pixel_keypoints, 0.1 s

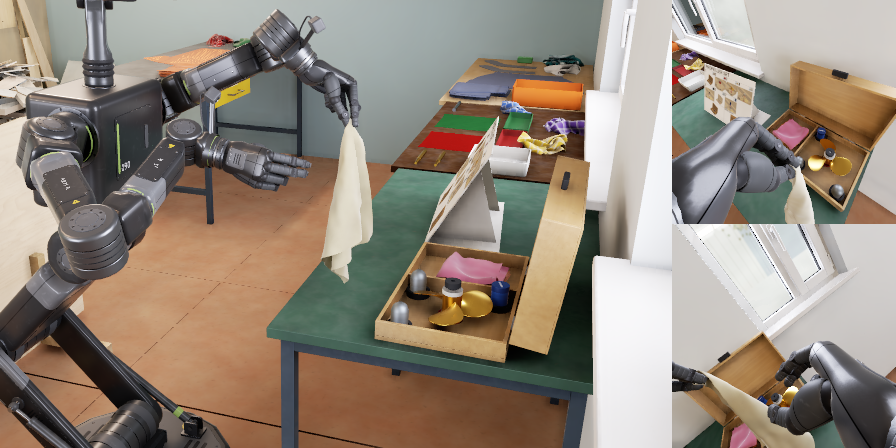R -74 -112 1454, 84 15 52, 47 27 -84, 30, tips 15 24 125, 23 70 126, 6 69 125, -10 41 66, -21 39 59. L 26 -201 1499, 27 96 -7, -77 17 -61, 0, tips 16 -43 125, 26 -50 126, 8 -50 126, -10 -43 56, -22 -42 51. Base. Camera 1556, 2 -93 -36

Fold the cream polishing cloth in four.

R403397508456410502464418505t500500500i501500500m500500500l500500500 L495262493509349496517347496t501481492i494511495m497509494r500500500l501501501
